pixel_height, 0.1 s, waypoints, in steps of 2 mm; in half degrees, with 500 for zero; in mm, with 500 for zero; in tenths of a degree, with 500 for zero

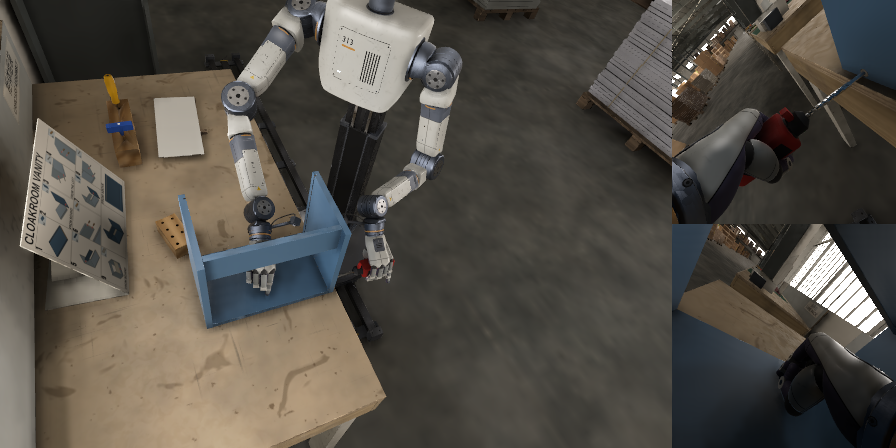R -25 1014 582, 7 88 -46, 15 -47 -87, 0, tips 21 44 80, 16 52 126, 6 43 74, -10 40 66, -22 39 60. L 283 1071 698, 1 99 -14, -33 14 94, 2, tips 14 -34 122, 21 -57 124, 5 -46 121, -12 -49 120, -29 -92 108. Base. Camera 1888, 13 76 63, 99 -16 0

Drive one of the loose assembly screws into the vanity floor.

R266293426503499500500t500500500i498500499m500500501r500500500l500500500 L366275408496502497498t503477492i500512495m500500500r500499500l500499500 B500500500
